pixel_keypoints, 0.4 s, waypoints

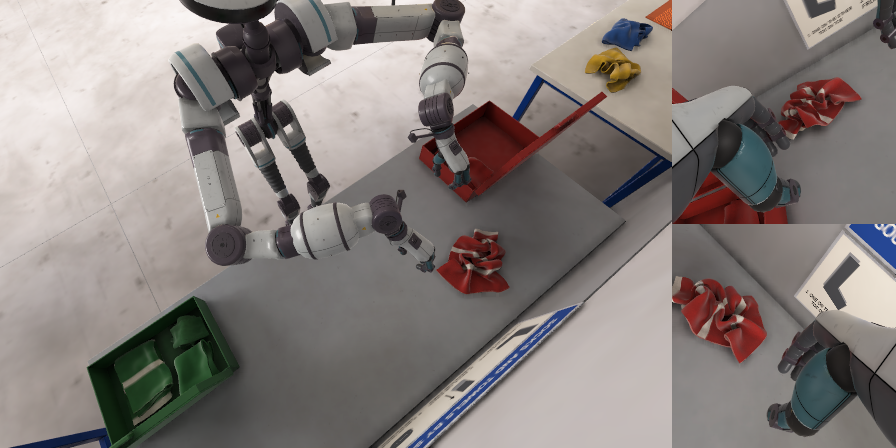R 250 106 1038, 6 41 91, 82 50 -28, 45, tips 21 25 153, 30 91 155, 6 91 154. L 378 -158 1102, 8 42 90, -69 -64 35, 44, tips 22 -26 153, 29 -90 155, 6 -91 154. Base. Camera 1988, -7 -42 -90

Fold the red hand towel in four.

R596529499580540499597556498t500500500i500500500m500500500 L624394500605417501623436498t500500500i500500500m500499500 B500500500
